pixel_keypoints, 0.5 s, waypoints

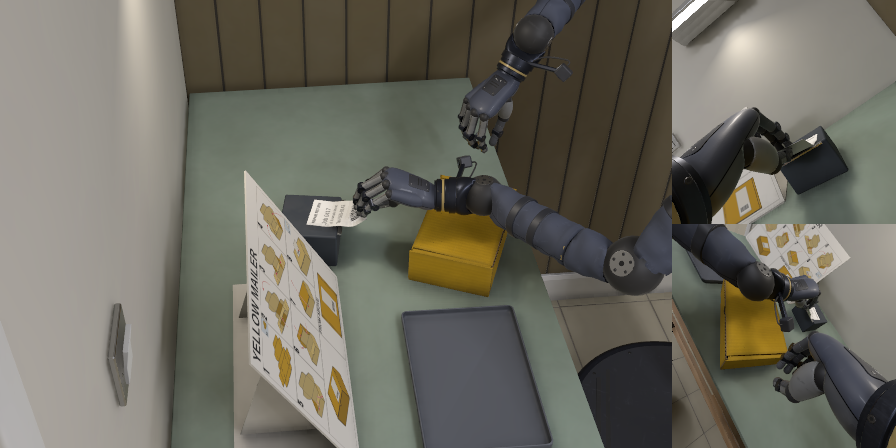R 295 -158 1827, 1 76 65, -81 39 -44, 13, tips 15 33 124, 21 61 125, 4 61 126, -13 62 122, -28 63 110. L 51 -37 1738, -76 45 48, 65 61 46, 0, tips 15 -41 123, 21 -52 124, 4 -55 124, -12 -50 121, -27 -53 109. Base. Camera 2017, -1 -76 -65

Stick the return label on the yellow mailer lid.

R656299500657372501642383500t500500500i500500500m500500499r500500500l500500500 L598375471549428472542418472t501487496i499509497m501505499r500502499l500501500 B500500500
